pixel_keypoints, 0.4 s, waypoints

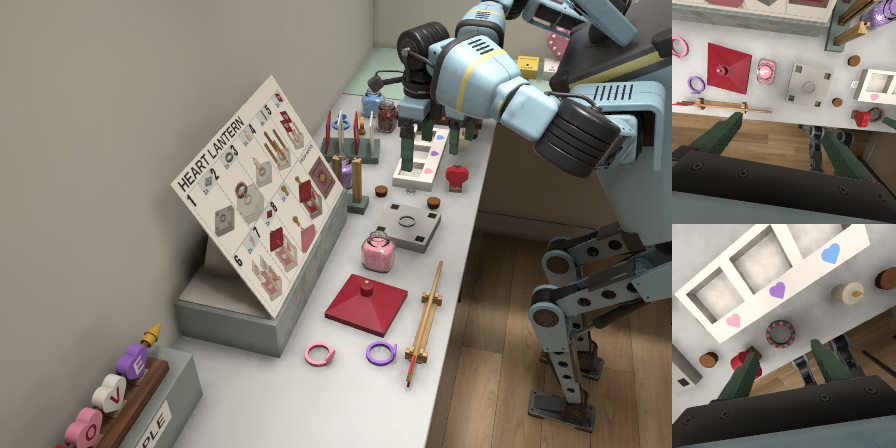R 316 -205 1546, 4 79 62, 60 -51 62, 72. L 158 -145 1189, 3 79 61, 42 -57 71, 110. Base. Camera 889, -3 -79 -61

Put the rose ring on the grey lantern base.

R625357529612430528629407527
